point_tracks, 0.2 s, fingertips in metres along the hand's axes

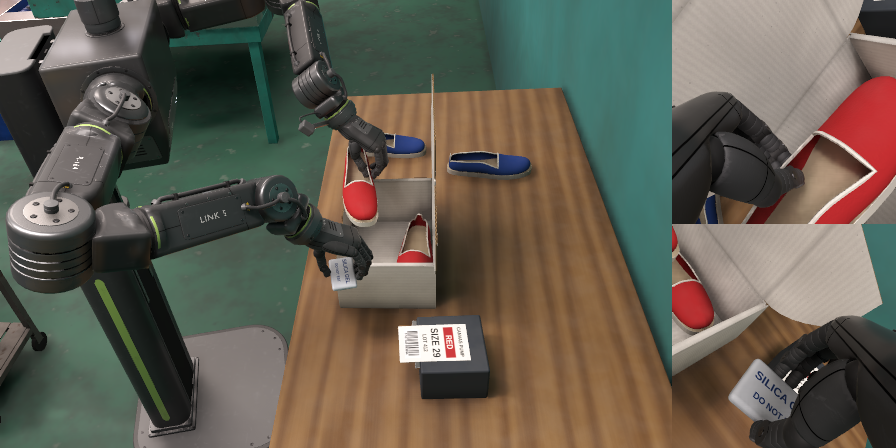R 13 73 1013, 11 76 64, 98 -19 6, 36, tips 13 12 104, 18 61 105, 4 61 105, -11 60 102, -23 59 92. L 65 -101 1211, 10 76 64, -93 -17 34, 0, tips 14 -35 104, 13 -49 104, 3 -44 104, -10 -39 99, -24 -45 91. Base. Camera 895, -10 -76 -64
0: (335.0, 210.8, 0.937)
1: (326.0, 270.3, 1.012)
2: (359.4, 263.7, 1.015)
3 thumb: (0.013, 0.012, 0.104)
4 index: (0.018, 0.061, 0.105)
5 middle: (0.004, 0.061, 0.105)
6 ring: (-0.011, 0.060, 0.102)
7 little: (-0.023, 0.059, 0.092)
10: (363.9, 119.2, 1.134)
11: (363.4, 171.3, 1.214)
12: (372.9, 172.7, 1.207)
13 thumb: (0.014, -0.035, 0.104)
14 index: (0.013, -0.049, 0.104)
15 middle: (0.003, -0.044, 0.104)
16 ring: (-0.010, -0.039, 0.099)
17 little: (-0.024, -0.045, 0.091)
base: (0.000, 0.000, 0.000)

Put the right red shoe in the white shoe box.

0: (335.4, 209.6, 0.938)
1: (330.8, 268.4, 1.013)
2: (355.3, 263.5, 1.016)
3 thumb: (0.013, 0.027, 0.102)
4 index: (0.017, 0.053, 0.103)
5 middle: (0.004, 0.057, 0.104)
6 ring: (-0.011, 0.057, 0.102)
10: (364.2, 118.5, 1.135)
11: (363.6, 170.7, 1.215)
12: (373.2, 172.0, 1.209)
13 thumb: (0.013, -0.067, 0.084)
14 index: (0.016, -0.029, 0.094)
15 middle: (0.004, -0.032, 0.097)
16 ring: (-0.010, -0.039, 0.100)
base: (-0.015, -0.030, 0.008)
